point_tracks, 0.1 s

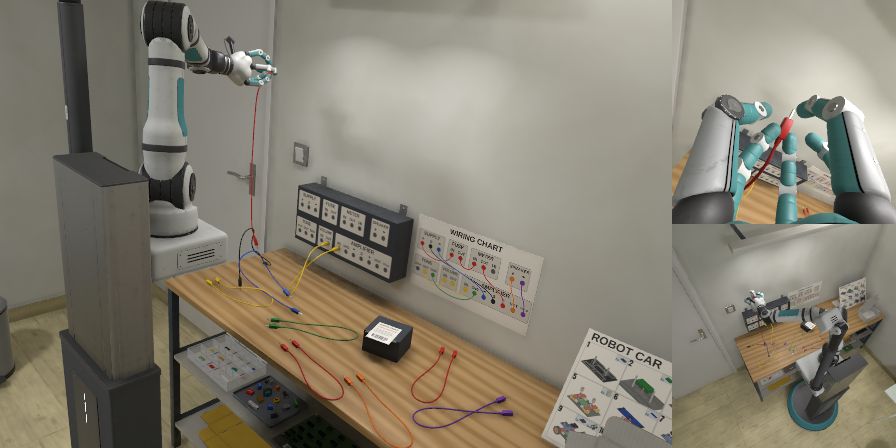R -230 -489 1784, 68 -2 73, 60 58 -55, 40, tips 0 -36 147, 35 -11 146, 22 30 147, 1 11 145, -7 -10 145. Base. Camera 1688, 9 -94 -34
0: (234.9, 66.7, 1.696)
1: (260.0, 69.8, 1.800)
2: (269.7, 77.7, 1.767)
3: (0.000, -0.036, 0.147)
4: (0.035, -0.011, 0.146)
5: (0.022, 0.030, 0.147)
6: (0.001, 0.011, 0.145)
7: (-0.007, -0.010, 0.145)
base: (0.000, 0.000, 0.000)

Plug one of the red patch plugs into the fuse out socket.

0: (234.8, 66.6, 1.696)
1: (261.1, 70.8, 1.796)
2: (268.5, 76.7, 1.771)
3: (0.000, -0.037, 0.147)
6: (-0.002, -0.001, 0.141)
7: (-0.002, 0.001, 0.141)
